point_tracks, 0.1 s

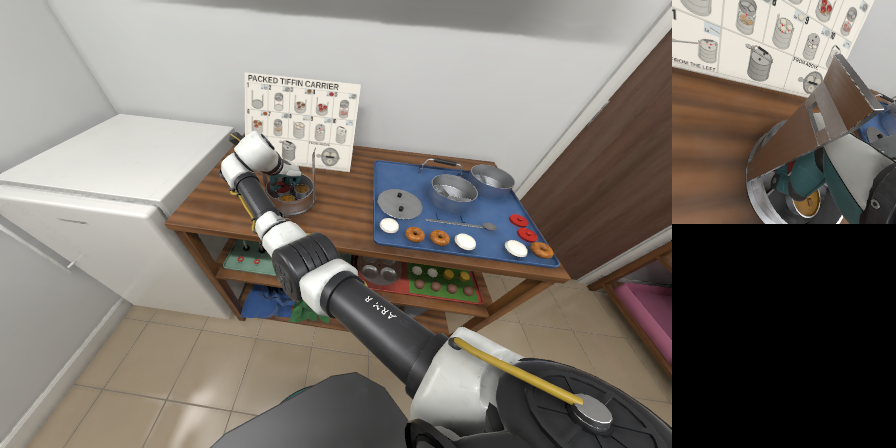R -175 -121 741, -20 60 77, 58 -57 59, 10, tips 18 28 106, 18 64 107, 6 43 68, -10 41 61, -21 40 55. Base. Head -25 40. Camera 507, 6 -68 -73
0: (282.5, 156.3, 0.648)
1: (278.7, 188.7, 0.732)
2: (285.2, 184.4, 0.750)
3: (0.018, 0.028, 0.106)
4: (0.018, 0.064, 0.107)
5: (0.006, 0.043, 0.068)
6: (-0.010, 0.041, 0.061)
7: (-0.021, 0.040, 0.055)
base: (0.000, 0.000, 0.000)
head: (-0.439, 0.699)

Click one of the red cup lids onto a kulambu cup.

0: (282.0, 150.9, 0.636)
1: (278.1, 184.6, 0.720)
2: (284.9, 180.2, 0.738)
3: (0.017, 0.028, 0.107)
4: (0.017, 0.065, 0.108)
6: (-0.010, 0.041, 0.062)
